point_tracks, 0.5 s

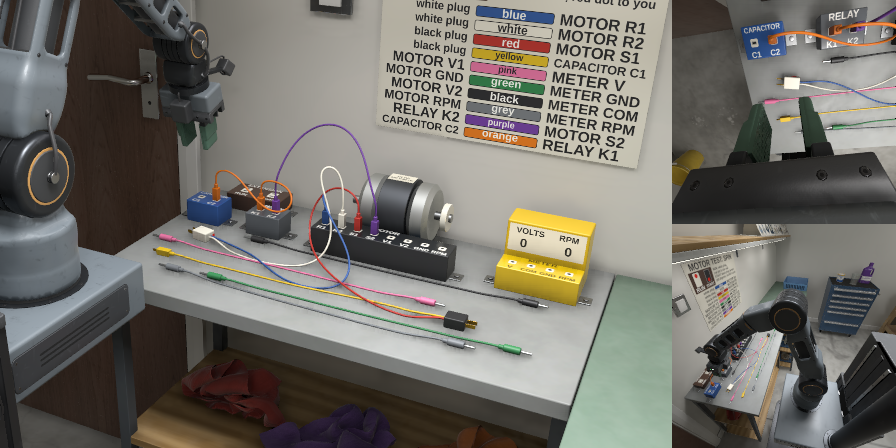R -247 -156 1531, 6 79 61, 93 18 -32, 32. Base. Camera 1492, 3 -91 -41
0: (186.8, 76.7, 1.458)
1: (185.6, 134.2, 1.540)
2: (210.7, 138.3, 1.523)
base: (0.000, 0.000, 0.000)

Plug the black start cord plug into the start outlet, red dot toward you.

0: (256.6, 90.3, 1.426)
1: (242.3, 160.7, 1.456)
2: (272.5, 160.5, 1.460)
